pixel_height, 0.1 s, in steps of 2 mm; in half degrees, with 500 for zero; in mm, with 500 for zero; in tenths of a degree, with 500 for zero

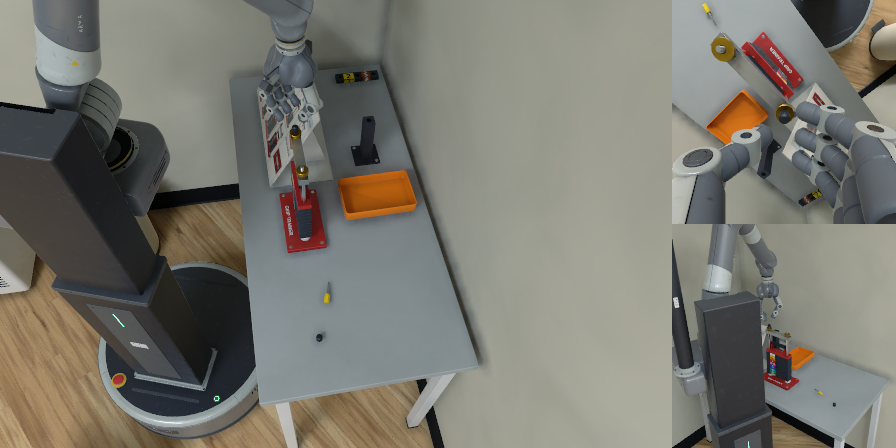R -73 860 876, 1 100 0, -82 1 57, 23, tips 0 -24 176, 30 21 178, 0 22 178, -30 21 178. Base. Camera 1981, 2 84 55, 100 -3 0

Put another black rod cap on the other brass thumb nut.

R293103569500500501499t500500500i500500500m500499500r500500500 B500500500
